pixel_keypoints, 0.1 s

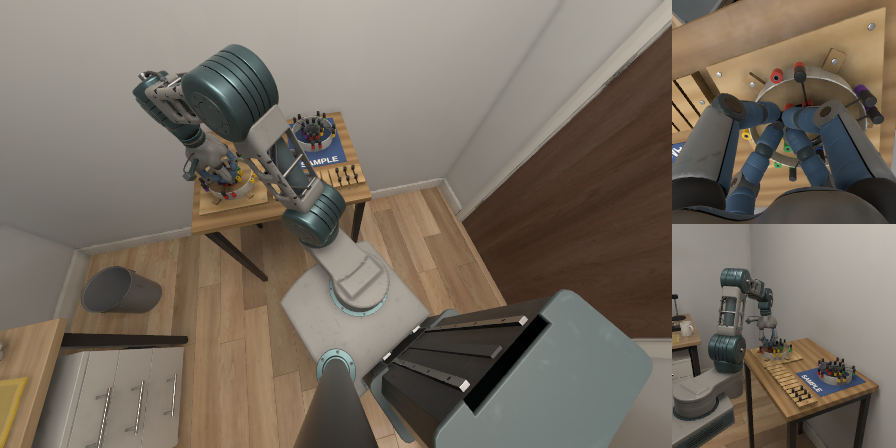R -349 -153 721, 8 40 91, -66 -67 35, 16, tips 0 -19 157, 11 0 157, 0 16 155, -15 0 157. Base. Camera 651, 0 -46 -89

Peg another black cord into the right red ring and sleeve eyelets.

R369390499393432501390425497t500507497i490500495m500495498r511500495 B500500500
